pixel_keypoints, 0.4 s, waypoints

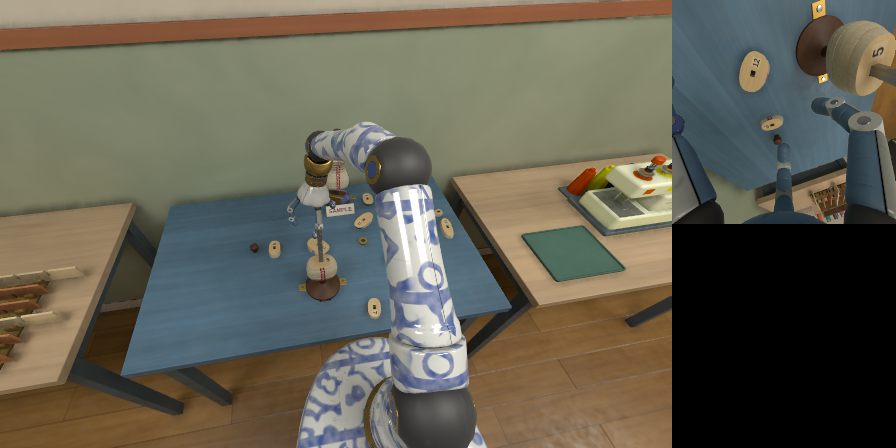R -79 2 853, -16 78 61, -59 42 -69, 116, tips 0 -111 127, 38 21 147, -38 22 147. Base. Camera 803, 0 -66 -76

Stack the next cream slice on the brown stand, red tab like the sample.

R444455542454481544440522552t500500500i500500500m500500500 B500500500
